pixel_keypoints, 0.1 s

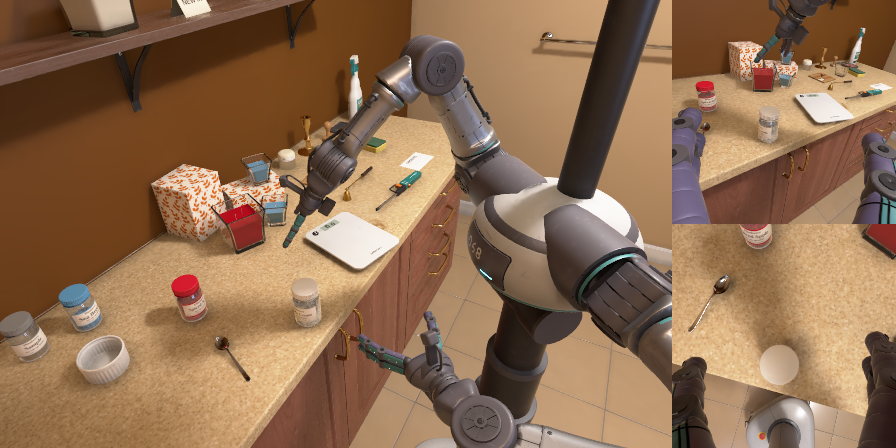R -82 6 840, -46 64 62, 20 -61 77, 83, tips 0 -50 96, 8 49 97, -8 49 97. L 80 140 563, -39 -41 82, 91 -29 29, 83, tips 0 50 96, 8 -49 97, -8 -49 97. Camera 731, -5 -82 -57

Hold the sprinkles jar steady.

R485454514t500500500i500500500m500500500 L615775524593652519526694520
